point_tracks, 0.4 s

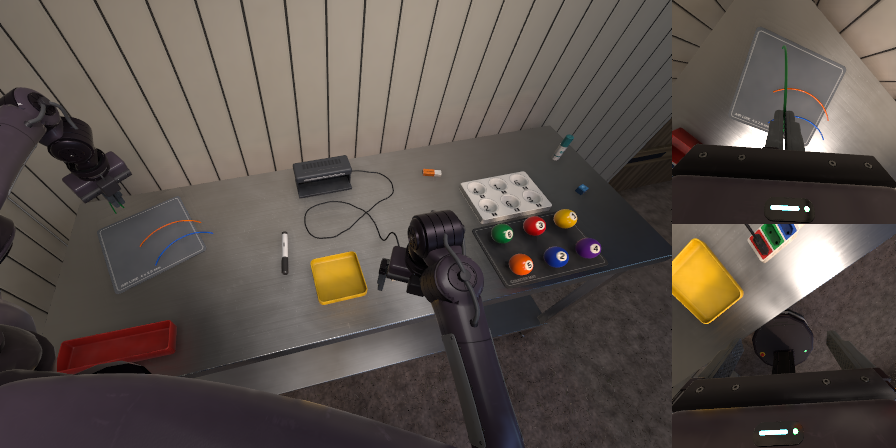R 153 139 668, 0 59 80, 96 22 -16, 110. L -530 -57 788, -17 48 86, 61 -63 47, 2. Base. Camera 797, 0 -59 -81
0: (421.9, 261.4, 0.572)
1: (378.2, 282.5, 0.679)
2: (441.5, 298.8, 0.657)
10: (92.3, 168.7, 0.684)
11: (120.1, 196.9, 0.793)
12: (111.6, 202.4, 0.782)
base: (0.000, 0.000, 0.000)

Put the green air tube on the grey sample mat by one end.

0: (421.8, 261.4, 0.571)
1: (378.2, 282.6, 0.679)
2: (441.5, 298.8, 0.657)
10: (102.8, 185.3, 0.719)
11: (127.4, 210.4, 0.827)
12: (120.3, 215.4, 0.817)
